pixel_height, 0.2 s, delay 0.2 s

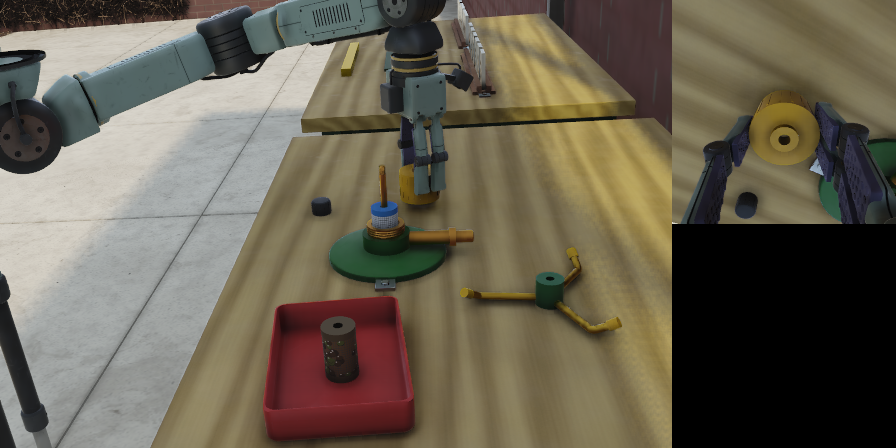R 88 381 1006, 0 100 0, 36 0 -93, 55. Base. Camera 431, -3 41 91, 100 8 0

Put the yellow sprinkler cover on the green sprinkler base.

R413118134501475500488
